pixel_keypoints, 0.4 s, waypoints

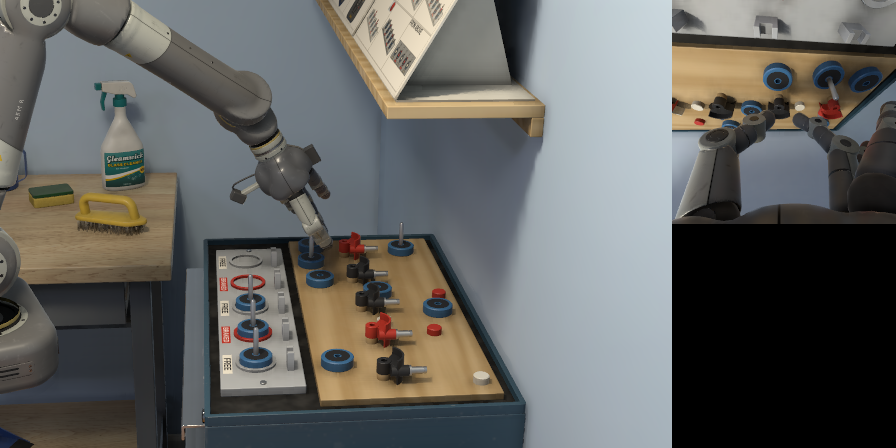R -26 14 1927, 46 78 43, -14 -41 90, 23, tips 0 -24 176, 30 123 159, 0 22 178, -30 121 160. Base. Camera 799, 2 -94 -35

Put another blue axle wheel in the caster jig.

R512403552545486552541472550t500499500i500502498m500500500r500504496 B500500500
